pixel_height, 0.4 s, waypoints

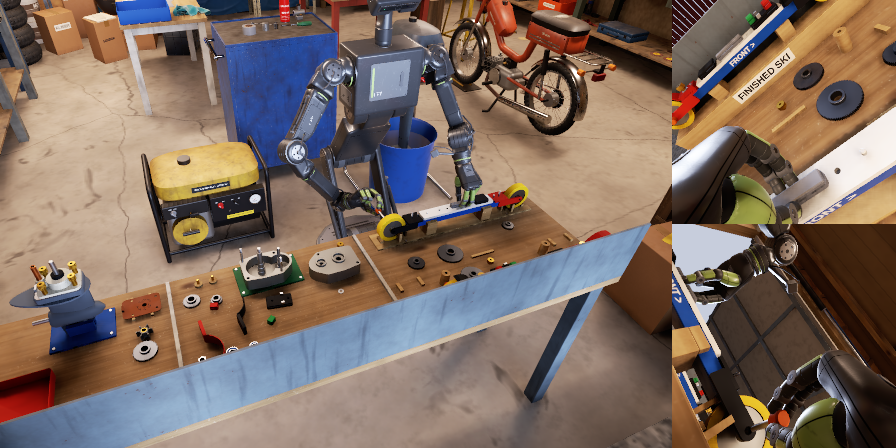R 164 1031 1334, 37 0 -93, 46 -87 18, 8, tips 16 35 124, 24 56 125, 6 60 126, -10 43 56, -22 42 51. L 460 993 1338, 1 100 0, -36 0 93, 11, tips 14 -33 124, 23 -59 125, 6 -59 124, -10 -43 56, -22 -42 51. Base. Camera 1089, 1 64 77, 100 -1 0

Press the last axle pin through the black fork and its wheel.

R376209058500500500492t500519493i498492497m499487494r500500500l500500500 L460202091501500499489t504462481i497517492m499518490r500500500l500500500 B500500500
